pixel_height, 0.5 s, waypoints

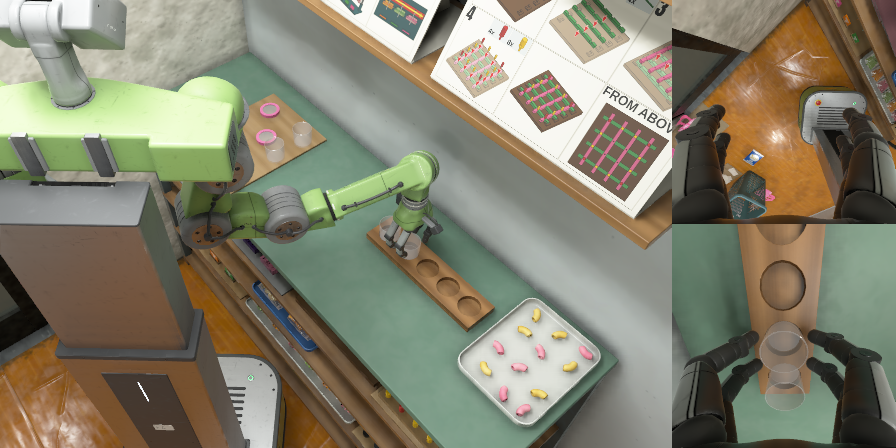R 164 1273 973, 0 100 0, -78 0 -63, 53, tips 19 -35 146, 18 34 146, -18 35 146, -18 -35 146. L -786 1266 1101, 0 100 0, 100 0 -3, 126, tips 18 74 147, 18 -74 147, -18 -74 147, -18 74 147. Base. Camera 1333, -1 78 63, 100 1 0

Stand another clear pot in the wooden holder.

R387210100500500500502t500500500i500502501m500501500r500498500 L039203067500500500500 B500500500
